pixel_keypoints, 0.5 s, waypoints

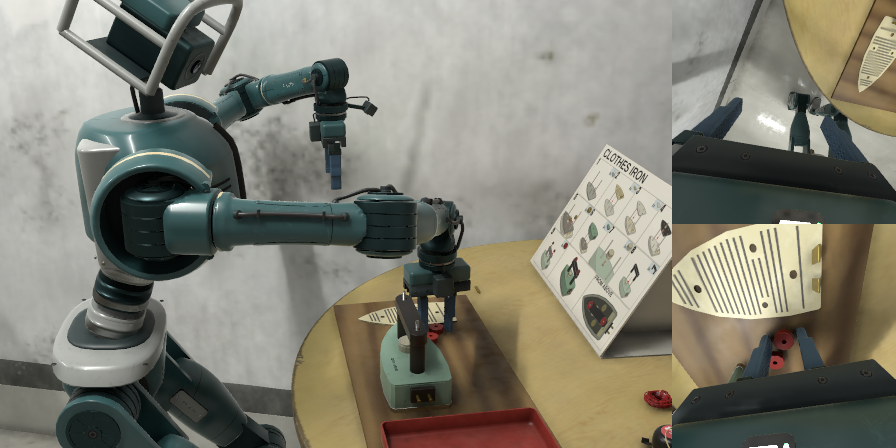R 182 185 1396, 3 94 35, 98 -10 18, 36. L -6 -103 1602, 3 94 35, 10 35 -93, 110. Base. Camera 1467, -4 -94 -35

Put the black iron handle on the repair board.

R598458462583557463613553463 L494341500 B500500500
